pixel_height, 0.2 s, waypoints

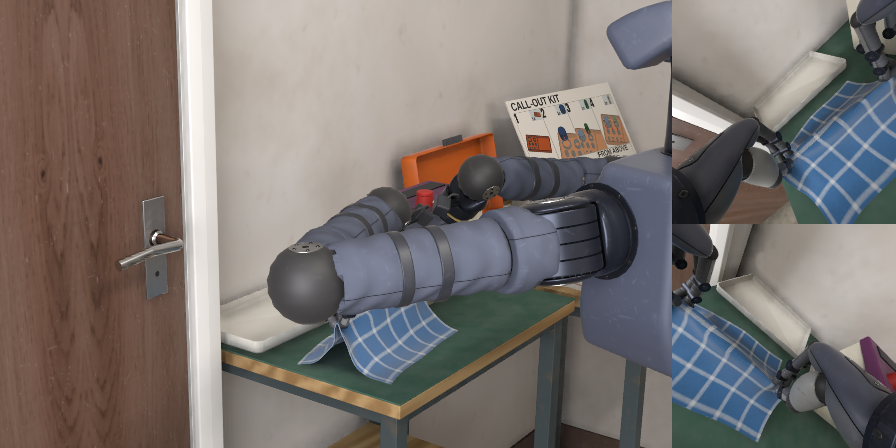R 133 608 1767, -1 100 1, -86 -1 52, 0, tips 14 40 123, 23 49 125, 6 54 122, -10 43 56, -22 42 51. L 10 613 1614, 0 100 0, 70 0 -72, 0, tips 16 -42 122, 23 -54 126, 6 -52 124, -10 -43 56, -22 -42 51. Base. Camera 687, 0 27 96, 100 0 0

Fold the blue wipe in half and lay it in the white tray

R408258121501500501500t503512496i497491496m500497500r499500500l501499501 L334292116501500502500t500491497i498510496m500507497r500500500l500500500 B500500500
